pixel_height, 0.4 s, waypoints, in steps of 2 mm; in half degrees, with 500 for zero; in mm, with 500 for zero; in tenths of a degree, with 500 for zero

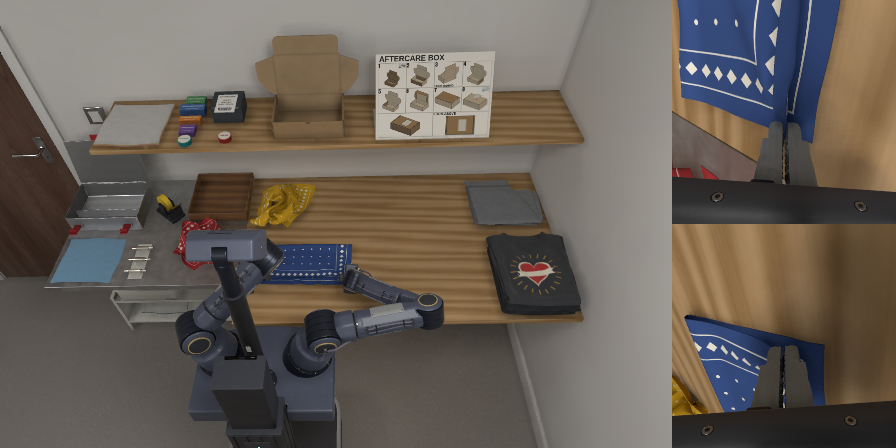R -1 1628 1140, -9 78 62, -10 61 -79, 2. L -389 1627 1145, 1 79 61, -1 61 -79, 2. Base. Camera 2449, -2 75 66, 100 3 0

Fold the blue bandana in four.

R347278410511501497501 L251278411511500500499 B500500500
